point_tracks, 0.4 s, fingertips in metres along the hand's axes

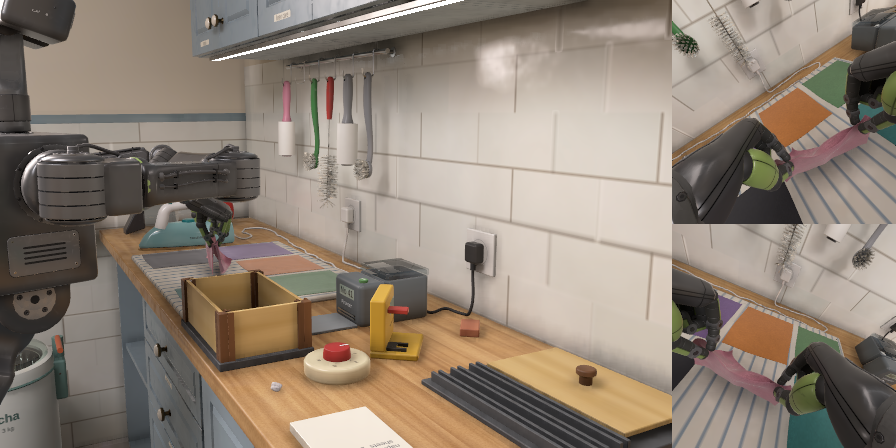R -286 43 1551, -7 92 39, 96 -5 27, 0, tips 16 38 123, 16 54 124, 7 45 63, -10 43 56, -22 42 50. L -324 22 1676, 6 100 -7, -96 4 -26, 0, tips 16 -40 123, 16 -55 124, 7 -45 62, -10 -42 56, -22 -42 51. Base. Camera 406, -1 -99 -17
0: (213.4, 193.7, 1.504)
1: (209.3, 241.6, 1.548)
2: (217.9, 241.1, 1.554)
3 thumb: (0.016, 0.038, 0.123)
4 index: (0.016, 0.054, 0.124)
5 middle: (0.007, 0.045, 0.063)
6 ring: (-0.010, 0.043, 0.056)
7 little: (-0.022, 0.042, 0.050)
10: (205.6, 185.0, 1.684)
11: (203.7, 231.9, 1.673)
12: (211.7, 231.5, 1.678)
13 thumb: (0.016, -0.040, 0.123)
14 index: (0.016, -0.055, 0.124)
15 middle: (0.007, -0.045, 0.062)
16 ring: (-0.010, -0.042, 0.056)
17 little: (-0.022, -0.042, 0.051)
base: (0.000, 0.000, 0.000)

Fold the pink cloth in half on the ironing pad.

0: (215.0, 189.6, 1.497)
1: (209.5, 238.1, 1.539)
2: (218.0, 237.5, 1.546)
3 thumb: (0.016, 0.045, 0.121)
4 index: (0.017, 0.048, 0.122)
10: (198.5, 181.8, 1.668)
11: (198.0, 229.1, 1.658)
12: (205.9, 228.6, 1.665)
13 thumb: (0.017, -0.056, 0.116)
14 index: (0.019, -0.039, 0.117)
16 ring: (-0.011, -0.042, 0.057)
17 little: (-0.021, -0.042, 0.051)
